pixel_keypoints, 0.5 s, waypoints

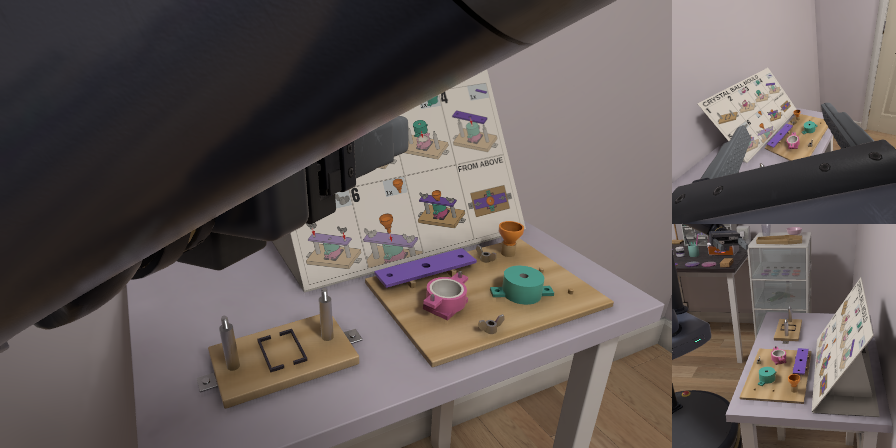R -10 -55 313, 52 -29 80, 85 11 -51, 88. Camera 450, -5 -88 -47

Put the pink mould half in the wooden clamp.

R451383817510341693565482814
